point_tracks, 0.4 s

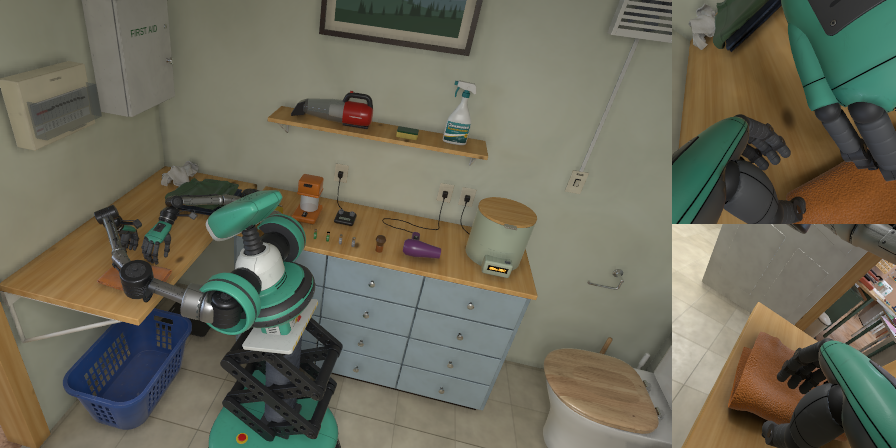R -678 130 1733, -13 91 39, -32 34 -89, 46, tips 15 16 125, 21 77 126, 4 77 125, -13 78 122, -27 80 109. L -807 104 1749, -14 90 40, -10 39 -91, 46, tips 15 -16 124, 21 -77 125, 4 -77 125, -13 -78 122, -28 -80 109. Base. Camera 2011, 10 -85 -52
0: (159.0, 228.4, 1.686)
1: (165.2, 253.2, 1.763)
2: (153.8, 260.0, 1.704)
3: (0.015, 0.016, 0.125)
4: (0.021, 0.077, 0.126)
5: (0.004, 0.077, 0.125)
6: (-0.013, 0.078, 0.122)
7: (-0.027, 0.080, 0.109)
10: (126.7, 221.9, 1.701)
11: (123.8, 253.6, 1.719)
12: (132.6, 246.0, 1.780)
13: (0.015, -0.016, 0.124)
14: (0.021, -0.077, 0.125)
15: (0.004, -0.077, 0.125)
16: (-0.013, -0.078, 0.122)
17: (-0.028, -0.080, 0.109)
base: (0.000, 0.000, 0.000)

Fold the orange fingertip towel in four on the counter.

0: (162.6, 215.0, 1.684)
1: (170.5, 238.8, 1.768)
2: (157.3, 246.1, 1.711)
3: (0.015, 0.015, 0.125)
4: (0.021, 0.080, 0.126)
5: (0.004, 0.078, 0.125)
6: (-0.013, 0.079, 0.122)
7: (-0.027, 0.081, 0.109)
10: (119.8, 213.7, 1.663)
11: (119.9, 245.8, 1.692)
12: (127.4, 236.3, 1.752)
13: (0.015, -0.014, 0.124)
14: (0.021, -0.079, 0.125)
15: (0.004, -0.079, 0.125)
16: (-0.013, -0.080, 0.122)
17: (-0.028, -0.081, 0.109)
